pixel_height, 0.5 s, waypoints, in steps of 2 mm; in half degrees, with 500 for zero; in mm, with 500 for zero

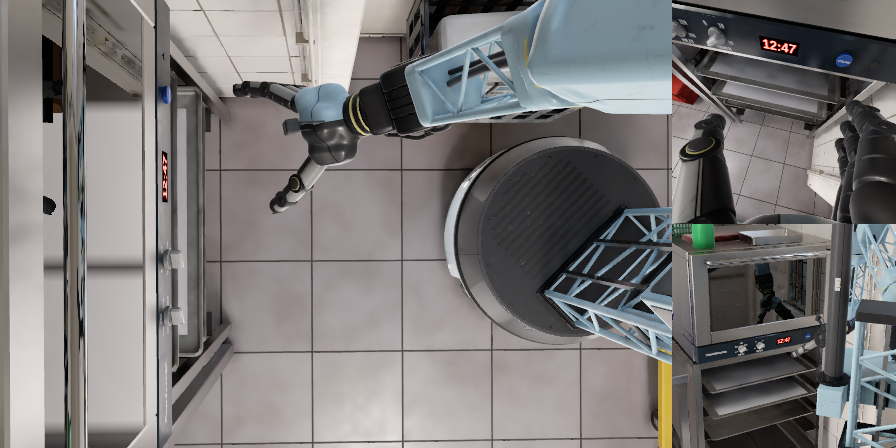R -82 873 119, -73 67 -14, -19 0 98, 152, tips 0 -93 176, 30 90 178, 0 90 178, -30 90 178. Camera 1829, 3 100 0, 100 -3 0

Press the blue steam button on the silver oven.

done
